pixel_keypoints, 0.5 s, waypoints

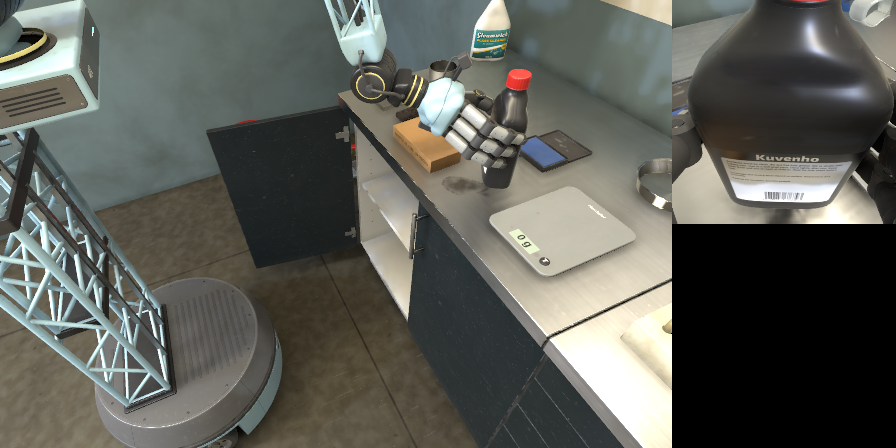R 331 -190 806, 93 35 10, -20 72 -66, 108, tips 0 -64 177, 30 66 178, 0 67 178, -30 67 179. Camera 1505, -8 -69 -72

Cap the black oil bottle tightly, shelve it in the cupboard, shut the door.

R555296506603300521614342532t500523499i500487501m500487501r500487501
